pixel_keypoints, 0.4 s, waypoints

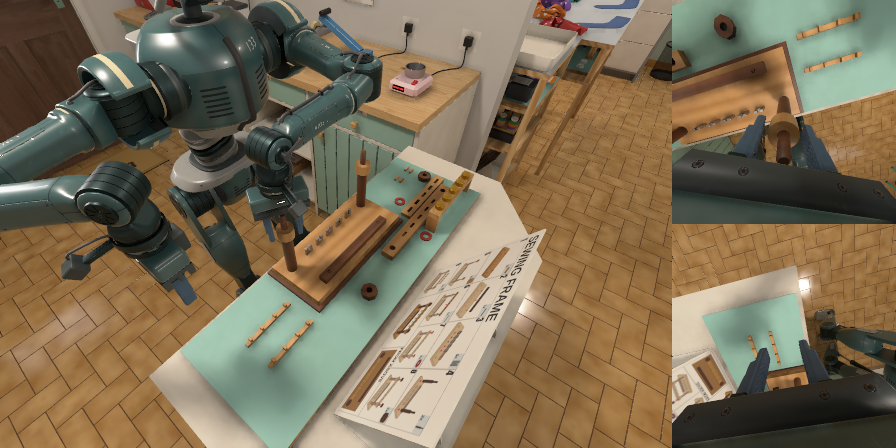R -258 105 547, 2 68 74, -78 -46 43, 42. L -108 15 708, 2 68 74, -93 28 -23, 50. Base. Camera 712, -2 -68 -74

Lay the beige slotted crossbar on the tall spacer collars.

R312525499 L439439487 B500500500
